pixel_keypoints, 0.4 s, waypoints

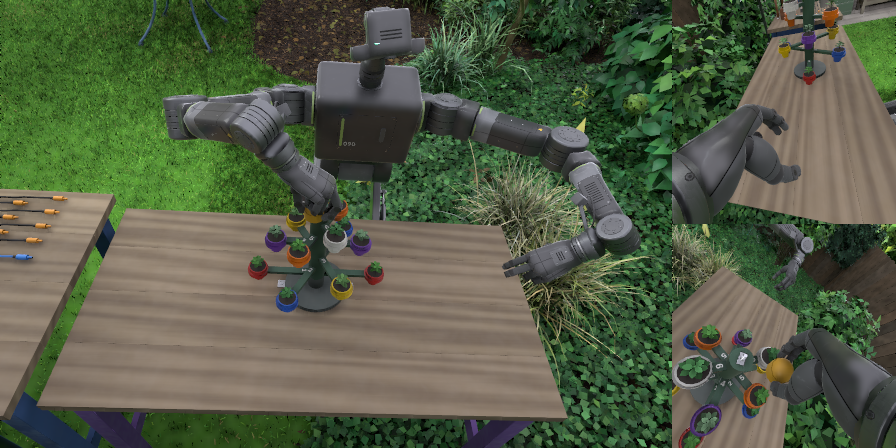R -45 -28 874, -8 67 74, 98 18 -6, 35, tips 15 22 124, 24 72 125, 6 71 125, -10 43 56, -22 42 51. L 457 102 1052, -24 32 92, 90 -28 33, 60, tips 15 -9 124, 24 -84 125, 6 -84 125, -10 -40 66, -21 -39 59. Base. Camera 998, 7 -67 -74

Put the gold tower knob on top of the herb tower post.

R488388553476451548494456549t501513497i499493499m500493498r500500500l500500500 L716541500692553499670566501t500500500i500500500m500501500r500500500l500500500 B500500500
